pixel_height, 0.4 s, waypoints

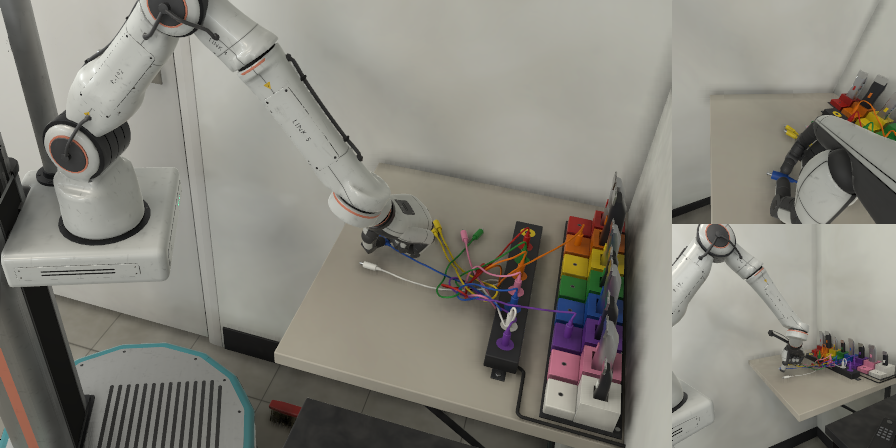R 121 898 1110, -16 94 31, 88 -2 48, 0, tips 24 52 154, 26 79 157, 9 64 89, -14 62 79, -31 59 72. Base. Camera 919, 1 61 79, 100 -2 0

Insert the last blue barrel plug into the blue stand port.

R354242027502472505500t502514494i502487493m500500500r500500500l501500500 B500500500
